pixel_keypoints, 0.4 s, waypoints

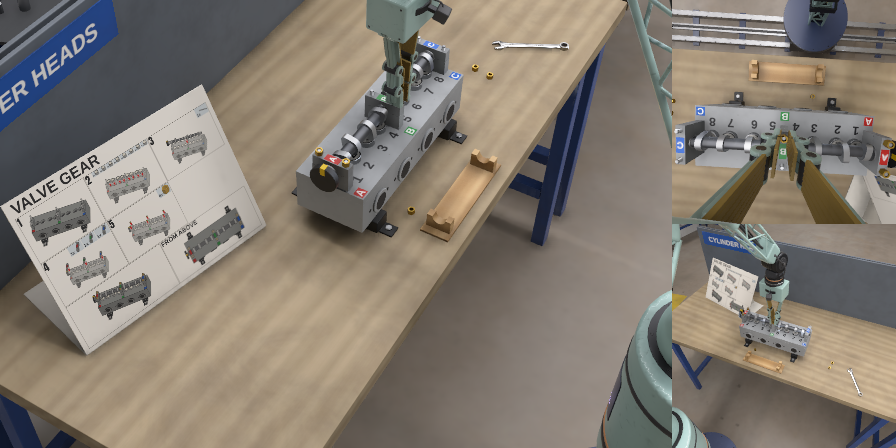R 117 -247 1888, 0 67 74, -58 61 -55, 11. Camera 1438, 0 -67 -74

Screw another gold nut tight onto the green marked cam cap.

R564226501565292504555313498
